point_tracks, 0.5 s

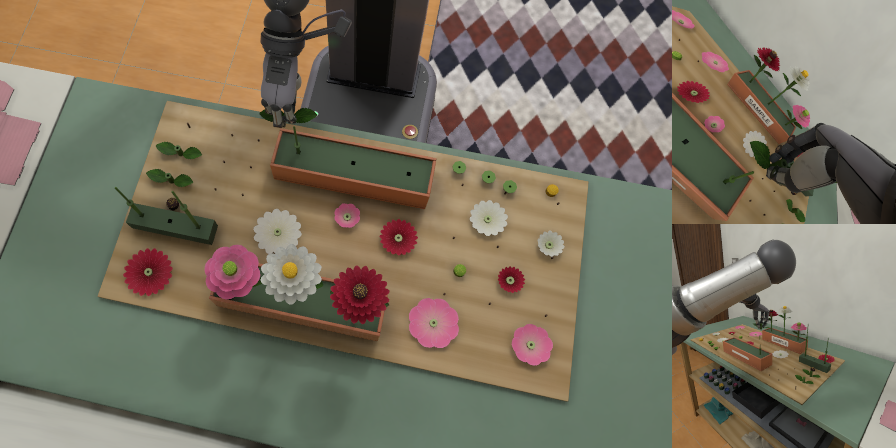R -76 -181 974, 2 33 94, -23 92 -32, 4, tips 13 30 105, 20 46 105, 5 49 105, -8 36 48. Base. Camera 1859, -1 -32 -95
0: (280.7, 70.9, 0.860)
1: (290.2, 106.3, 0.977)
2: (286.5, 119.1, 0.970)
3: (0.013, 0.030, 0.105)
4: (0.020, 0.046, 0.105)
5: (0.005, 0.049, 0.105)
6: (-0.008, 0.036, 0.048)
base: (0.000, 0.000, 0.000)

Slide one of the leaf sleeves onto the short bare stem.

0: (289.2, 76.8, 0.889)
1: (296.0, 115.0, 1.004)
2: (291.5, 124.5, 0.997)
3: (0.014, 0.037, 0.103)
4: (0.020, 0.043, 0.105)
5: (0.005, 0.044, 0.103)
6: (-0.008, 0.035, 0.049)
